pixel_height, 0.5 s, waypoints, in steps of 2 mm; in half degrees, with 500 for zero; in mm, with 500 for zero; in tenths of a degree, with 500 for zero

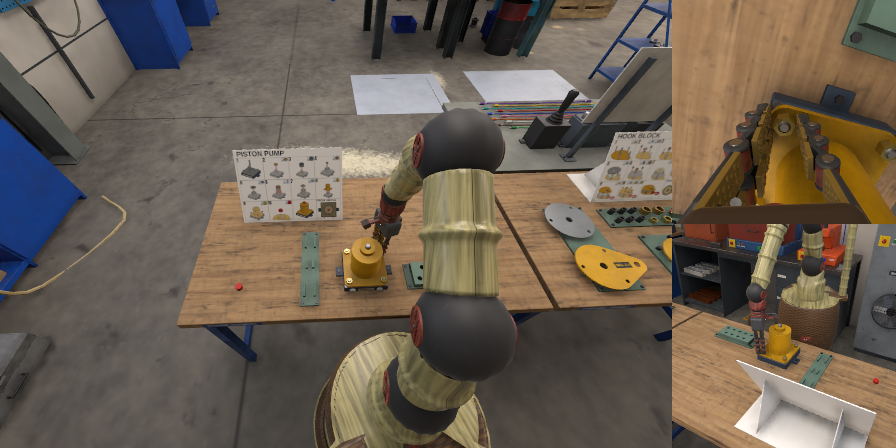R 162 834 529, -5 100 -5, 37 -3 -93, 25. Base. Camera 1737, 0 79 61, 100 0 0

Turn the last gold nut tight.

R379247452503439503489 B500500500
